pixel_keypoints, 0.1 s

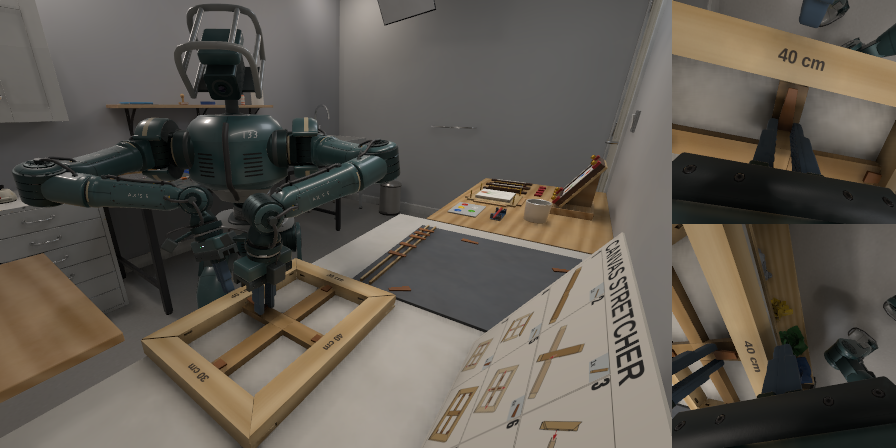R -250 145 726, 29 95 13, -75 14 65, 0. L -150 168 656, -9 90 42, 60 -29 75, 18. Base. Camera 422, 0 -94 -35

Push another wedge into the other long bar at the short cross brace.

R375520500 L427545505432616491424623511 B500500500
